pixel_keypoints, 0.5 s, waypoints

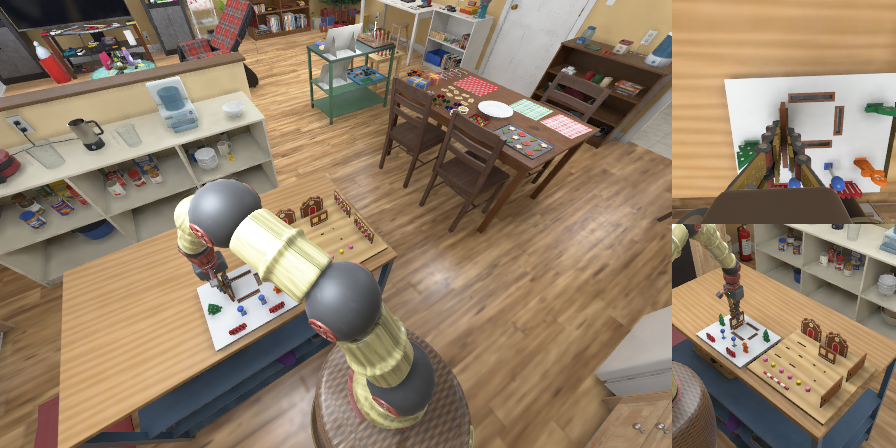R -412 229 964, -1 62 78, 85 -41 34, 7. Base. Camera 1846, 1 -62 -78

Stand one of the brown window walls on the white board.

R378568505384596501396586508 B500500500
